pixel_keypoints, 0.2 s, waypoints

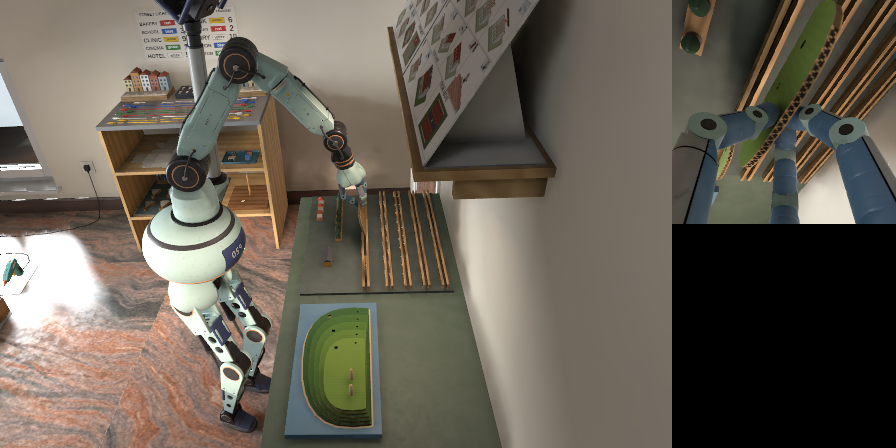R 80 -72 1687, 33 75 58, 94 -22 -25, 1, tips 0 -13 146, 5 4 146, -5 4 146. Base. Camera 1909, -6 -82 -57

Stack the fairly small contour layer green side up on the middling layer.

R508417486513463492528458485t500527483i471482472m531481470 B501499500
